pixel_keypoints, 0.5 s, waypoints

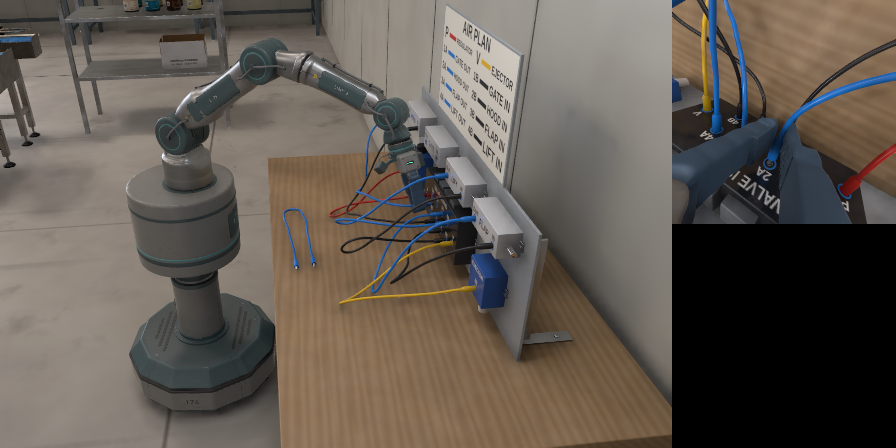R 212 -43 1573, 30 94 19, -10 -16 98, 10. Base. Camera 1663, -1 -87 -50

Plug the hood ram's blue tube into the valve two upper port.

R570409501583477504582475498
